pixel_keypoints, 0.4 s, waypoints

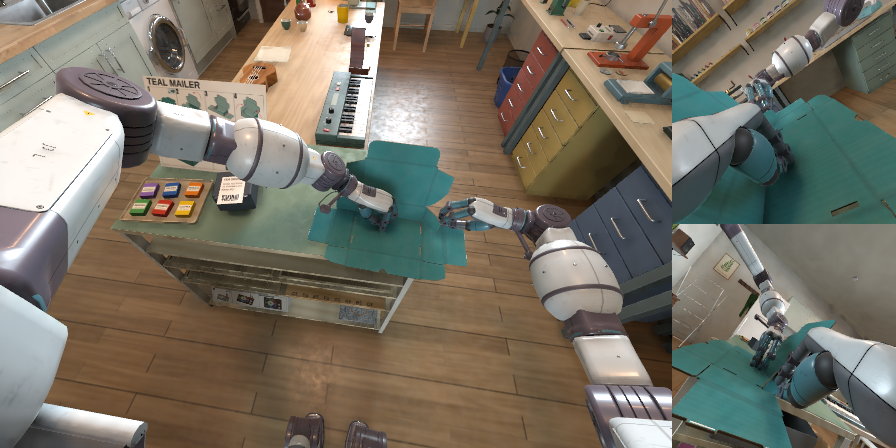R 330 -7 806, -68 20 71, -65 -60 -46, 0, tips 20 50 152, 30 64 154, 5 64 154. L 143 1 833, 28 58 76, -95 5 31, 0, tips 19 -59 147, 32 -61 154, 5 -63 153. Base. Head 8 55. Camera 1503, 0 -57 -82

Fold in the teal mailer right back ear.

R633492480594505490590495486t501501500i500499500m500500500 L537466512540502510546502510t498511502i502495501m500498502 B500500500 E500499
